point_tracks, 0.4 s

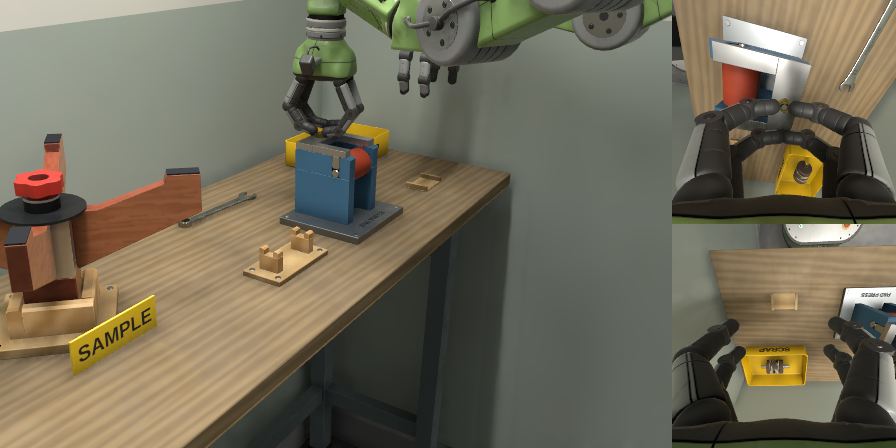R 159 -244 1241, -3 92 39, -51 32 -80, 99, tips 19 -58 146, 18 58 147, -18 57 147, -18 -57 147. L -19 -140 1141, -3 92 39, -94 -16 30, 7, tips 17 11 131, 18 -12 131, -18 -6 129, -18 4 129. Base. Camera 447, 3 -92 -39
0: (433.8, 7.4, 1.194)
1: (441.9, 74.6, 1.288)
2: (413.3, 86.3, 1.193)
3: (0.019, -0.058, 0.146)
4: (0.018, 0.058, 0.147)
5: (-0.018, 0.057, 0.147)
6: (-0.018, -0.057, 0.147)
10: (324.4, 56.4, 1.095)
11: (314.5, 132.5, 1.145)
12: (330.8, 134.6, 1.137)
13: (0.017, 0.011, 0.131)
14: (0.018, -0.012, 0.131)
15: (-0.018, -0.006, 0.129)
16: (-0.018, 0.004, 0.129)
base: (0.000, 0.000, 0.000)

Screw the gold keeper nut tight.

0: (433.7, 7.4, 1.193)
1: (441.8, 74.5, 1.288)
2: (413.2, 86.4, 1.193)
4: (0.018, 0.057, 0.147)
10: (331.6, 58.5, 1.085)
11: (327.7, 134.5, 1.140)
12: (331.4, 138.1, 1.122)
13: (0.018, -0.008, 0.116)
14: (0.018, 0.019, 0.104)
15: (-0.018, 0.021, 0.106)
16: (-0.018, -0.023, 0.105)
